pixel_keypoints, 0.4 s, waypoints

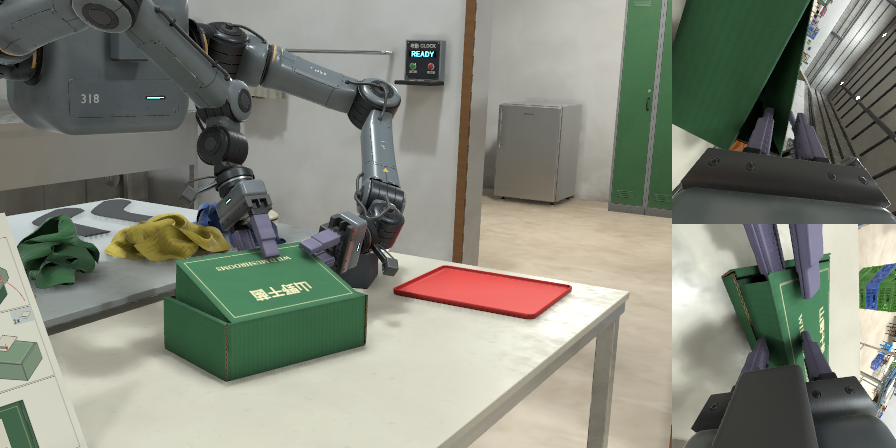R -124 56 1429, 34 90 -26, 54 -42 -73, 48. L -49 56 1452, -64 25 -73, 21 -85 -48, 30. Base. Camera 465, 3 -98 -19

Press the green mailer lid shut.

R399458508409568512432540505 L553503533516506533509551537 B500500500
